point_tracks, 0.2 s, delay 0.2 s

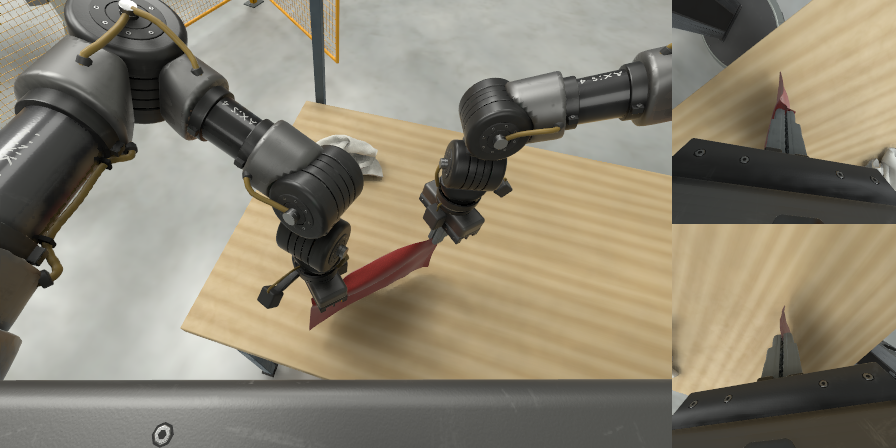R 202 24 663, 0 53 85, 46 75 -47, 2. L -28 125 597, 0 53 85, -46 -75 47, 2. Base. Head 0 58. Camera 746, 0 -53 -85
0: (453.4, 199.9, 0.561)
1: (432.0, 231.0, 0.668)
2: (438.6, 239.4, 0.658)
10: (316.3, 263.8, 0.495)
11: (316.8, 286.9, 0.602)
12: (322.1, 297.0, 0.592)
base: (0.000, 0.000, 0.000)
head: (-0.002, 1.012)

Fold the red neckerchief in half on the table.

0: (454.5, 199.7, 0.561)
1: (433.2, 231.2, 0.667)
2: (439.3, 238.8, 0.658)
10: (317.7, 264.5, 0.494)
11: (318.1, 288.0, 0.600)
12: (323.1, 297.4, 0.591)
base: (0.000, 0.000, -0.001)
